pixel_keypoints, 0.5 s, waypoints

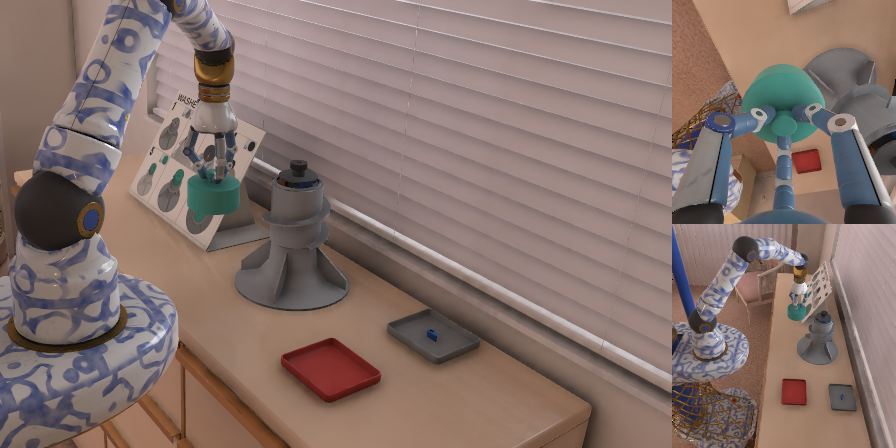R -241 -101 1487, -7 92 39, 99 11 -9, 23, tips 0 -19 145, 16 9 146, -18 10 146. Base. Camera 741, 7 -92 -39

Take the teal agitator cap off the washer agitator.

R365432535359513533373515534t500523486i468483477m533481476 B500500500
